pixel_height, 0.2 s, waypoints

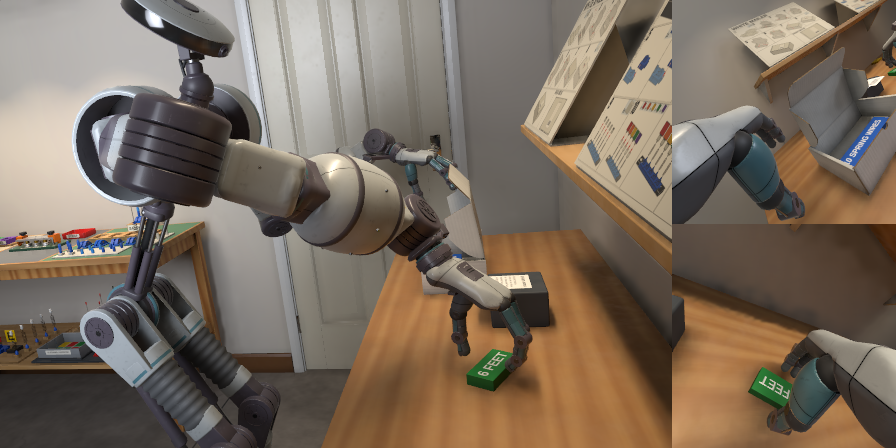R 202 452 851, 2 100 -1, 76 -2 -65, 71, tips 21 12 154, 30 104 155, 6 103 155. L 260 317 1597, 33 91 -26, -72 42 56, 99, tips 21 2 153, 30 -117 155, 6 -118 155. Base. Camera 495, -3 23 97, 99 13 0

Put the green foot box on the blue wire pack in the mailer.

R489359025500500500494t500503500i500496500m500495500 L436191178500500500501t500500500i500500500m500500500 B500500500
